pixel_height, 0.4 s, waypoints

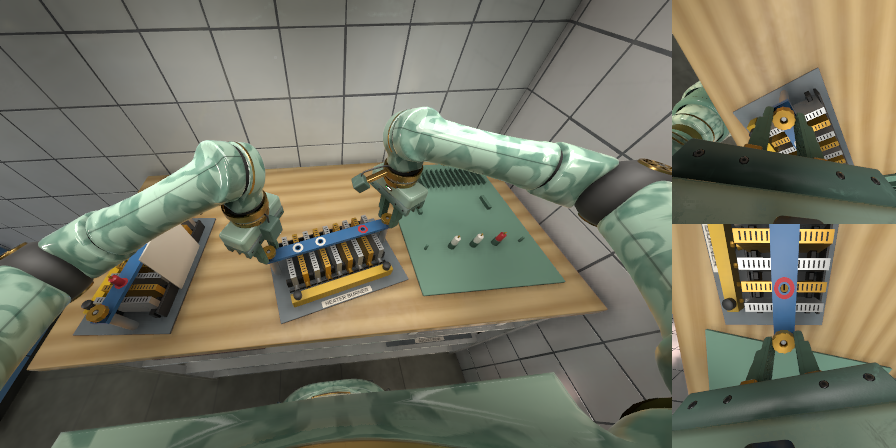R 122 407 332, 0 100 0, -54 0 84, 27. L -142 405 240, 0 100 0, 37 0 93, 29. Base. Camera 516, 0 79 61, 100 0 0

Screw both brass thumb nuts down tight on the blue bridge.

R386217108499609501473 L267250111501605499471 B500500500
